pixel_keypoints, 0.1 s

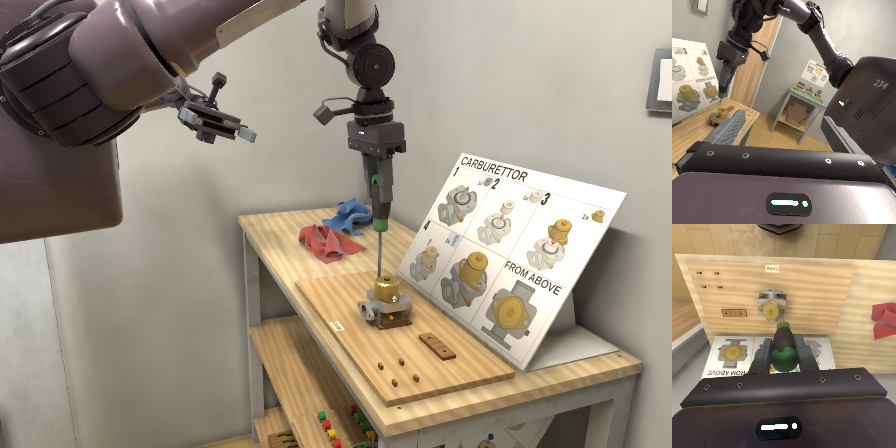R 74 -54 880, 10 94 33, -45 -25 86, 32. L -219 -186 997, 46 31 -83, -83 -19 -53, 110. Base. Camera 427, 1 -96 -28

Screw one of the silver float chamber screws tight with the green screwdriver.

R541346491548452516538449479 L371342499354340499417370499 B500500500
